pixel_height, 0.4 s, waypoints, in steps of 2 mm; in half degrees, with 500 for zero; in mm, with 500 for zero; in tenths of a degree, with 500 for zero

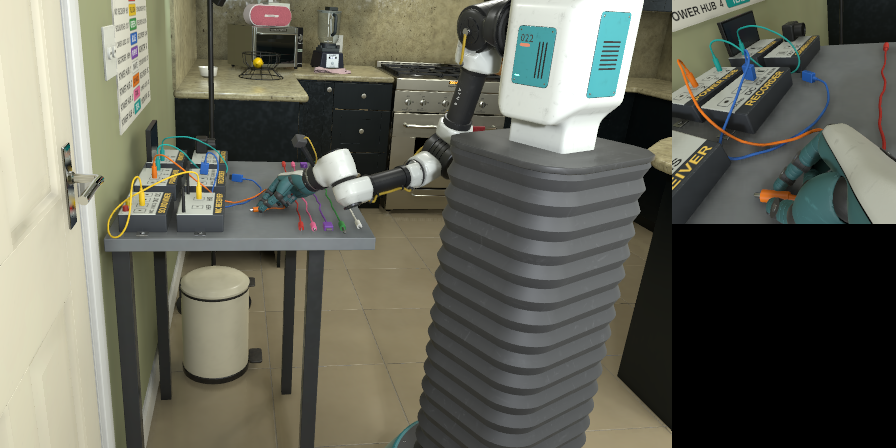R -152 471 1395, -70 68 -21, -28 0 96, 0, tips 15 36 125, 16 57 127, 7 44 66, -10 42 58, -22 41 53. Base. Camera 1338, 2 34 94, 100 -6 0

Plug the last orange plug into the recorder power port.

R260205433500493500500t501509498i501491497m500500500r500500499l501500499 B500500500
